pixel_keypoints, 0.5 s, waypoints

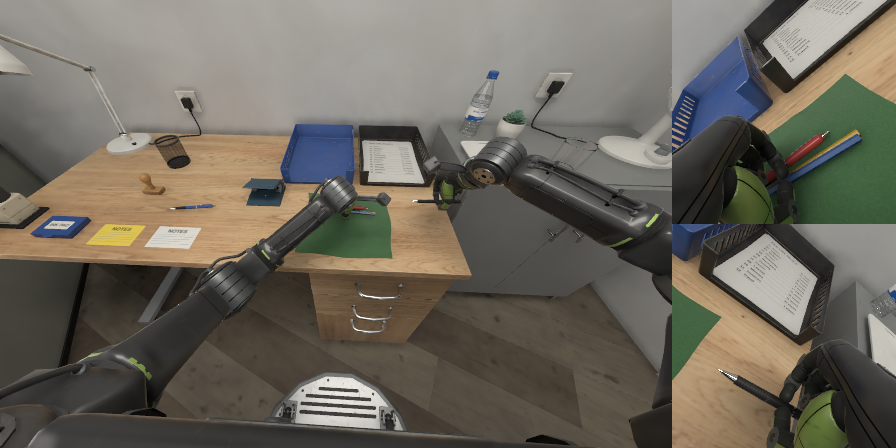R 275 -56 609, -1 67 74, 8 -74 67, 1, tips 18 33 106, 19 53 107, 7 45 65, -10 42 58, -22 41 52. L 34 -37 702, 2 56 83, -10 82 -56, 0, tips 18 -36 106, 19 -53 108, 7 -44 65, -10 -42 57, -21 -41 52. Base. Camera 1231, 0 -67 -74

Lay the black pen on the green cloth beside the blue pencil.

R617411500599470505598465496t500502499i501496498m500500500r500499501l501500500 L511440501510487496510475504t500503500i499491500m500501504r500500502l500501502 B500500500
